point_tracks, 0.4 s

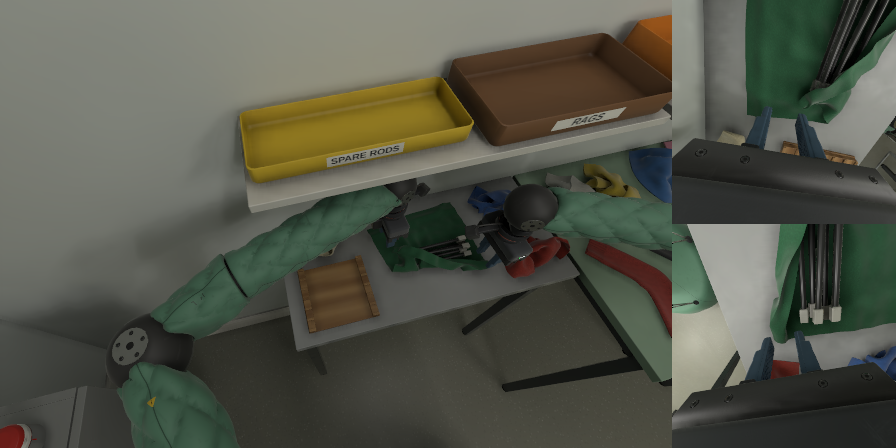R 367 79 768, 2 53 85, -32 -80 50, 30. L 129 29 795, 7 51 86, 28 81 -51, 34. Base. Camera 748, -3 -52 -85
0: (507.7, 230.4, 0.665)
1: (491.7, 264.3, 0.755)
2: (480.1, 246.6, 0.780)
10: (389.5, 208.3, 0.692)
11: (389.9, 243.7, 0.781)
12: (382.2, 225.7, 0.809)
base: (0.000, 0.000, 0.000)

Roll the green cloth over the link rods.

0: (506.4, 234.1, 0.679)
1: (490.7, 267.1, 0.768)
2: (479.5, 249.6, 0.794)
10: (389.6, 208.1, 0.692)
11: (390.0, 243.6, 0.781)
12: (382.2, 225.6, 0.808)
